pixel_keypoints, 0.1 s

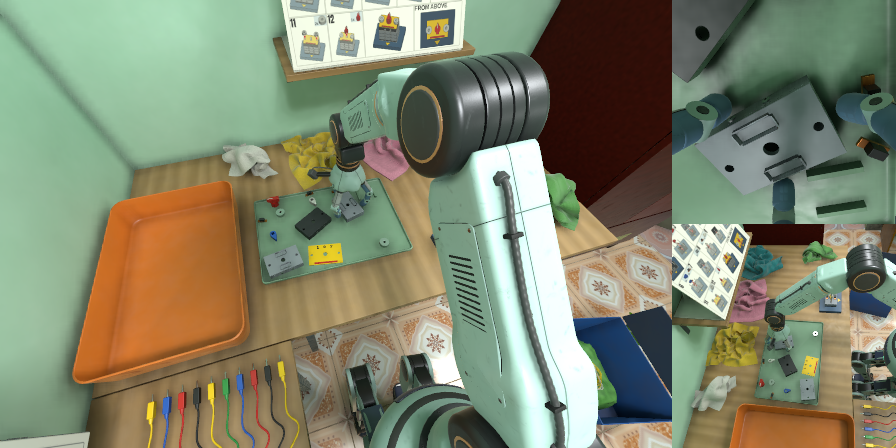R 29 -64 784, 0 57 82, 49 -72 49, 80, tips 0 -48 147, 42 24 147, -42 24 147. Base. Camera 633, 0 -56 -83

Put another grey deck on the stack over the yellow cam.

R510422500502482503516451497t500505500i496498500m504498500 B500500500
